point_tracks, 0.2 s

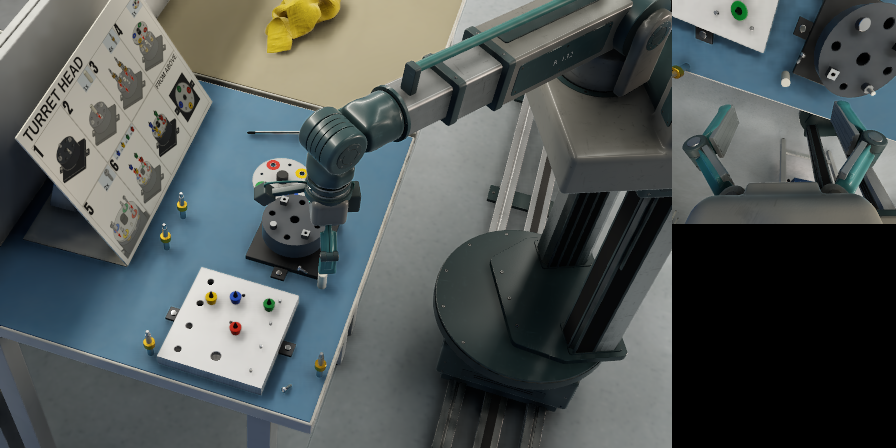R -20 30 1451, -7 63 78, -12 -78 62, 96. Camera 2065, 7 -63 -78
0: (326.8, 191.6, 1.357)
1: (326.0, 273.1, 1.415)
2: (317.7, 213.4, 1.486)

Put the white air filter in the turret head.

0: (330.3, 203.5, 1.383)
1: (329.7, 283.0, 1.441)
2: (321.3, 223.9, 1.512)
